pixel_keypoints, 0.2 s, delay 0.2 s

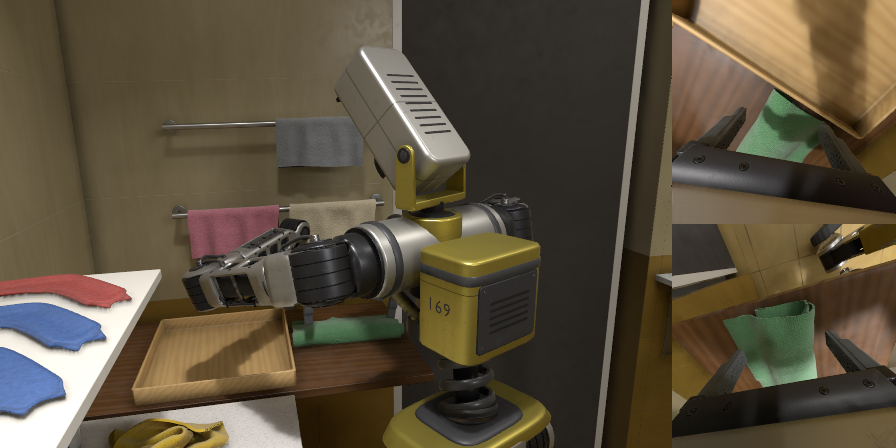R 130 211 1255, -14 97 19, 14 21 -97, 110. L -94 221 1201, 3 97 23, -50 -18 85, 101. Base. Camera 571, -3 -97 -23

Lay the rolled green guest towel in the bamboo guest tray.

L462560513459614520468642506 B500500500
